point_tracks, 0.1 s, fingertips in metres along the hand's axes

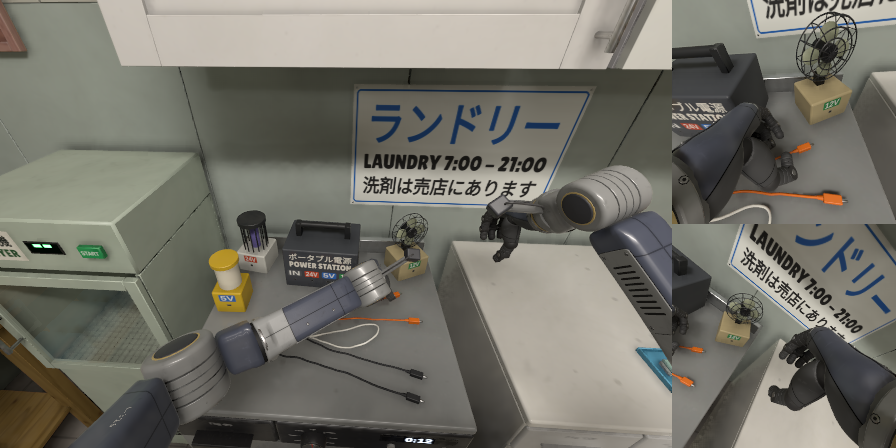R 316 42 585, -1 73 68, 2 -68 73, 44, tips 15 18 124, 21 76 125, 4 76 125, -12 77 122, -27 79 110. L 127 163 737, 46 62 64, 31 56 -77, 12, tips 17 -28 106, 18 -66 108, 6 -43 75, -10 -40 66, -22 -39 60. Base. Camera 1461, 0 -82 -57
0: (517.6, 196.6, 0.503)
1: (497.7, 256.0, 0.562)
2: (486.1, 232.7, 0.609)
3 thumb: (0.015, 0.018, 0.124)
4 index: (0.021, 0.076, 0.125)
5 middle: (0.004, 0.076, 0.125)
6 ring: (-0.012, 0.077, 0.122)
7 little: (-0.027, 0.079, 0.110)
10: (366.6, 261.9, 0.661)
11: (388.1, 291.8, 0.725)
12: (382.6, 282.6, 0.749)
13 thumb: (0.017, -0.028, 0.106)
14 index: (0.018, -0.066, 0.108)
15 middle: (0.006, -0.043, 0.075)
16 ring: (-0.010, -0.040, 0.066)
17 little: (-0.022, -0.039, 0.060)
base: (0.000, 0.000, 0.000)

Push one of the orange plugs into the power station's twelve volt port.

0: (519.9, 205.6, 0.513)
1: (500.4, 262.9, 0.572)
2: (489.2, 239.2, 0.619)
3 thumb: (0.015, 0.017, 0.124)
10: (372.7, 264.9, 0.690)
11: (394.7, 293.1, 0.752)
12: (389.1, 284.1, 0.777)
13 thumb: (0.017, -0.027, 0.106)
15 middle: (0.006, -0.043, 0.074)
16 ring: (-0.011, -0.040, 0.066)
17 little: (-0.020, -0.039, 0.060)
